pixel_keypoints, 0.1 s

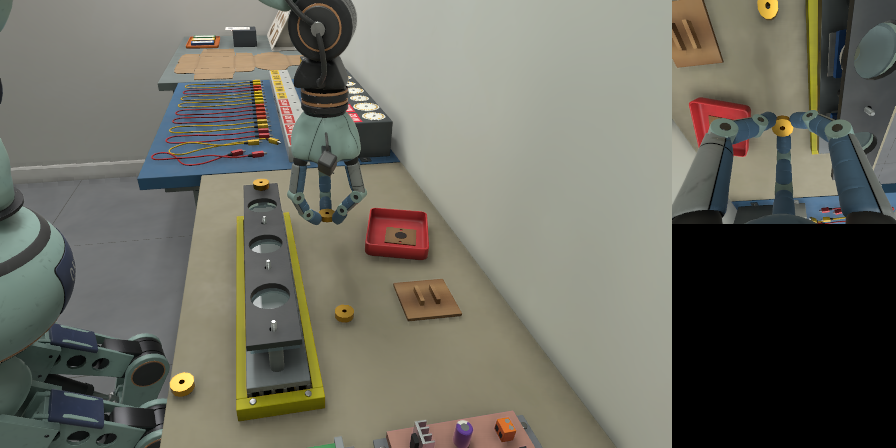R -15 -17 652, 0 85 52, -89 -24 39, 19, tips 0 -18 146, 14 8 146, -15 8 146. Base. Camera 414, 1 -85 -52

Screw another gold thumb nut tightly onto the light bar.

R461327451472457460457452452t500512495i485492492m514491492 B500500500
